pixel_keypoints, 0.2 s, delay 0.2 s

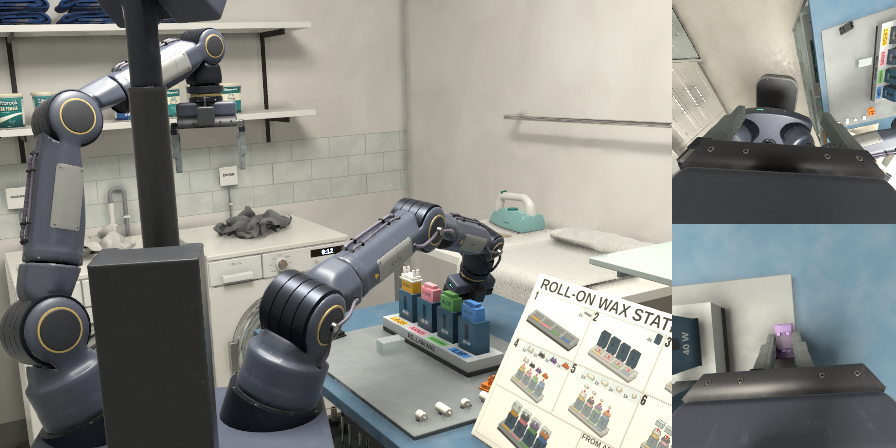R 299 221 1815, -16 81 57, 89 -12 43, 23. L -244 -115 1457, 4 98 20, 99 -6 10, 110. Base. Camera 622, -4 -98 -20

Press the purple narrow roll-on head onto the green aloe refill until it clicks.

R634546493615606495628602493 L370318500408408500341413500 B500500500
